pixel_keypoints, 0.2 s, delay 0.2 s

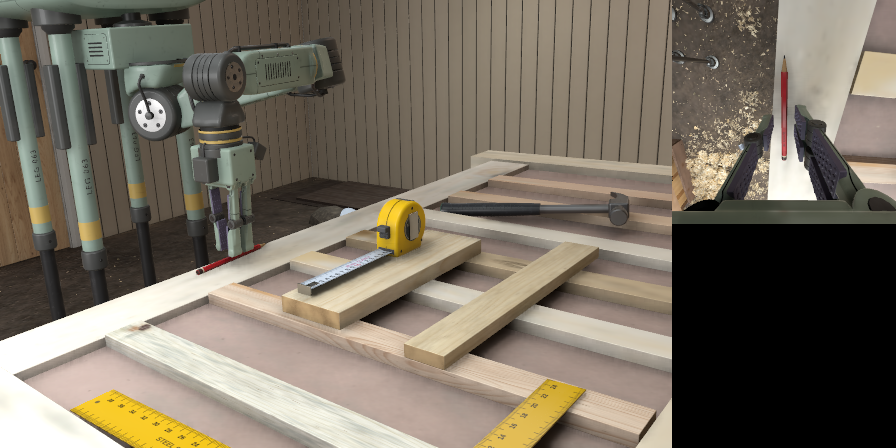R -161 24 1052, 5 96 28, 80 13 -58, 26. Camera 385, -6 -96 -28

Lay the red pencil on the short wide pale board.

R388419503
